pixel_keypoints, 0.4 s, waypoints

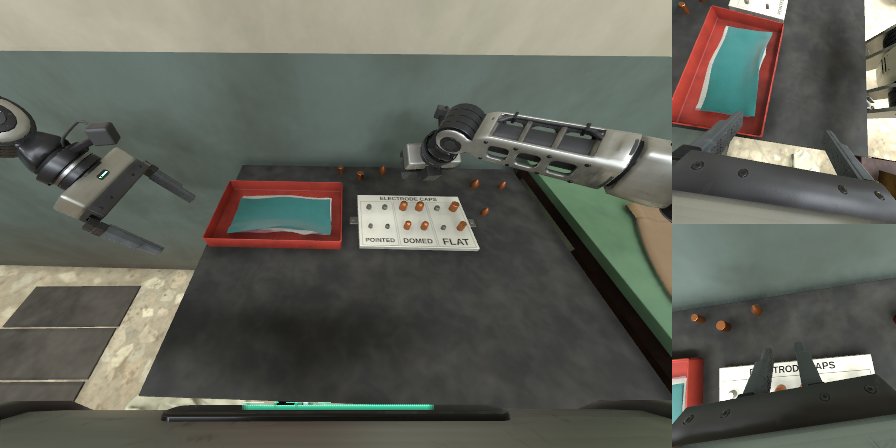R 199 -131 580, -4 13 99, 100 -6 4, 30. L -296 -8 403, 57 53 63, -6 79 -61, 109. Base. Head 0 52. Camera 459, 0 -61 -79

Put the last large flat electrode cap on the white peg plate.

R539373606518406581537403588 L252426501 E500499
